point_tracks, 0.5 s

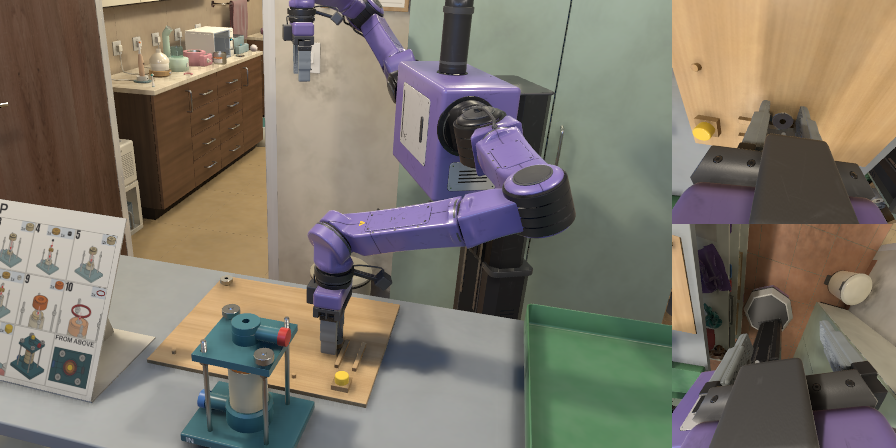R -86 -379 1515, -3 91 41, -17 -41 90, 94. L -7 214 1117, -3 91 41, 25 -39 89, 38. Base. Camera 676, 3 -91 -41
0: (300.7, 21.2, 1.466)
1: (303.5, 75.8, 1.464)
2: (297.9, 67.5, 1.566)
10: (332.7, 281.9, 1.069)
11: (335.0, 330.2, 1.143)
12: (326.9, 347.8, 1.092)
base: (0.000, 0.000, 0.000)

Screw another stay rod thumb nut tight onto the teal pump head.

0: (300.8, 21.2, 1.466)
1: (303.6, 75.8, 1.464)
2: (297.9, 67.5, 1.567)
10: (333.0, 282.7, 1.069)
11: (333.8, 333.7, 1.135)
12: (328.4, 345.5, 1.101)
